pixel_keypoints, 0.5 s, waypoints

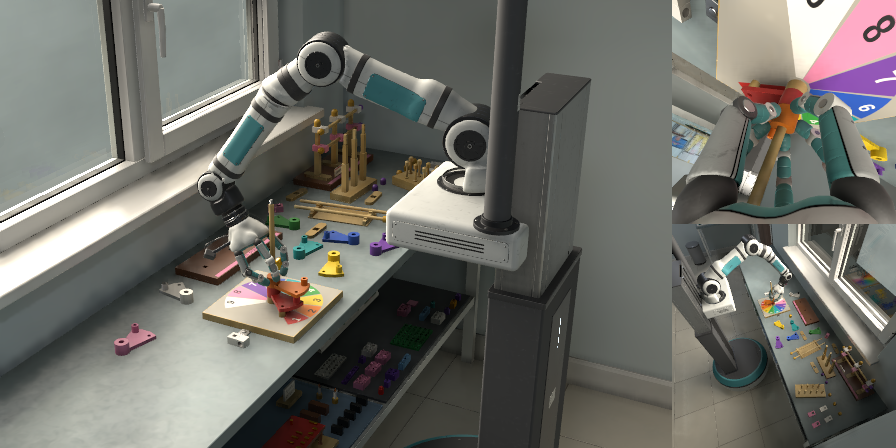R -151 122 2280, 50 86 13, 64 -46 61, 30, tips 0 -20 146, 25 -8 147, 12 18 147, -16 22 147, -25 -8 147. Base. Camera 1865, 0 -91 -41

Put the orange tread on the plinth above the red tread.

R409511500426587497445565502t500486500i510497500m508509499r495507500l491497500 B500500500
